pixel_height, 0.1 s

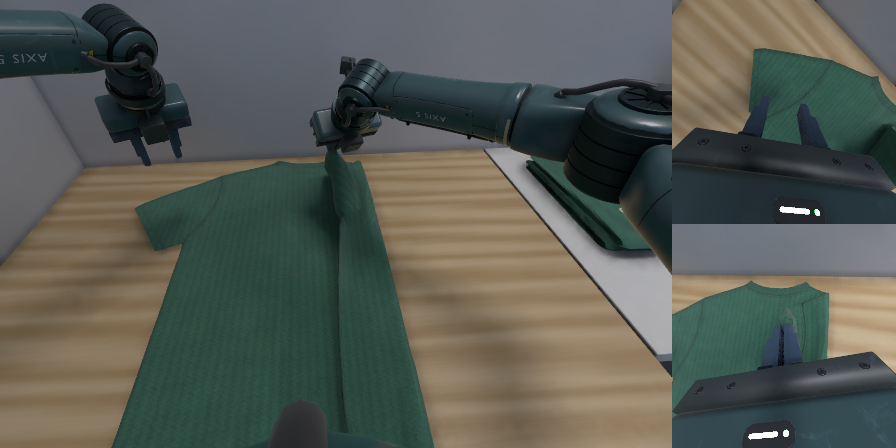R -5 325 600, -22 74 63, 93 -3 36, 4. L -302 293 507, -23 91 34, 84 1 54, 40. Base. Head -5 42. Camera 462, 0 67 74, 100 0 0

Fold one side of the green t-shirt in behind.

R340142138500500500496 L160153169 B500515500
